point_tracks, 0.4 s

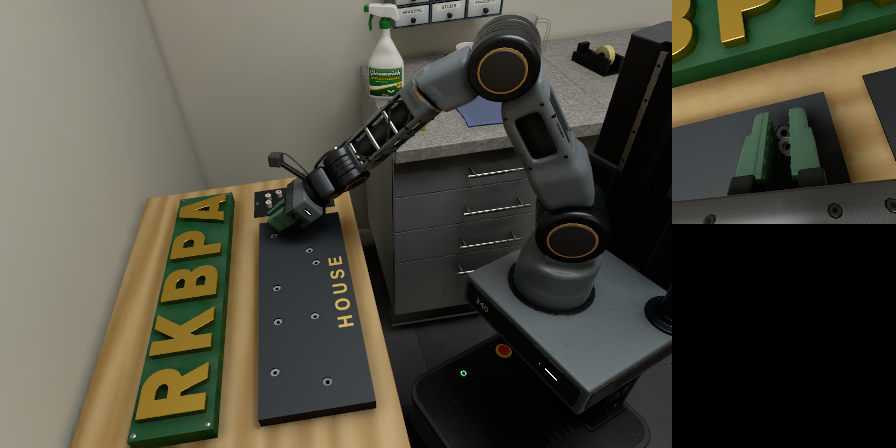R -121 -10 960, -75 51 41, -3 -66 75, 13. Base. Camera 1523, -9 -75 -65
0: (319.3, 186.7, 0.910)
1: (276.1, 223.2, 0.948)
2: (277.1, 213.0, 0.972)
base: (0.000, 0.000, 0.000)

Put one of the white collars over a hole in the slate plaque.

0: (312.5, 193.7, 0.915)
1: (269.9, 227.7, 0.957)
2: (270.6, 221.4, 0.972)
